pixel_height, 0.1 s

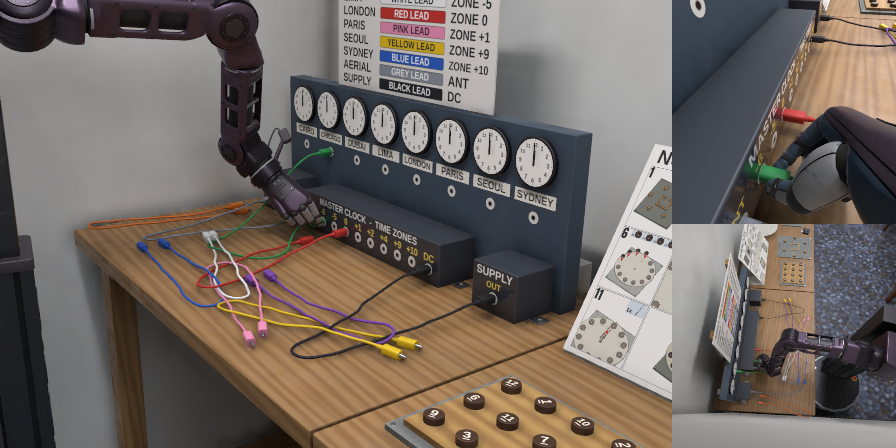R -39 461 1453, 46 78 43, 50 17 -85, 1, tips 11 30 103, 13 50 105, 6 38 53, -9 36 47, -18 35 43. Base. Camera 492, 0 31 95, 100 0 0

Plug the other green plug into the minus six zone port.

R315219032500500499499t500499500i500501500m500500500r500500500l500500500 B500500500
